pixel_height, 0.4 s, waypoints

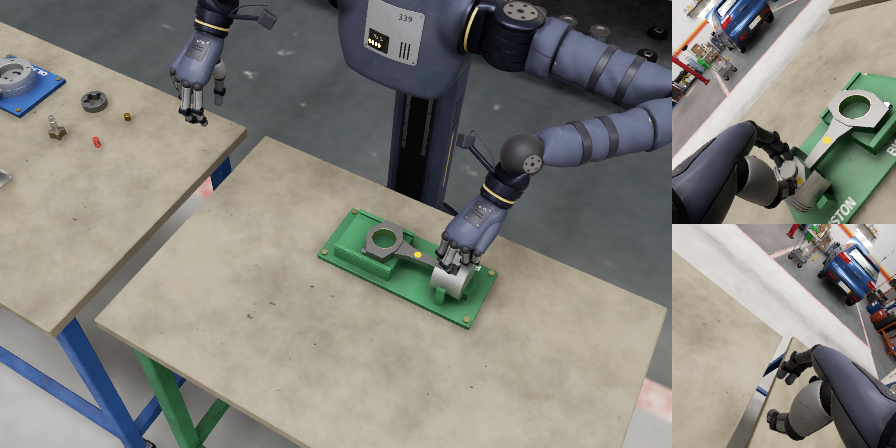R -227 845 947, 0 100 0, -49 0 -87, 42, tips 15 19 124, 24 75 125, 6 75 125, -10 40 66, -21 39 60. L 218 989 719, 0 100 -1, 74 0 68, 19, tips 14 -30 124, 24 -64 125, 6 -64 125, -10 -43 56, -22 -42 51. Camera 1089, 0 78 63, 100 0 0

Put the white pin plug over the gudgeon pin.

R208108243500500500501t500500500i500500500m500500500r500500500l500500500 L455257099500500500499t500501500i500499501m500500500r500501500l501501501
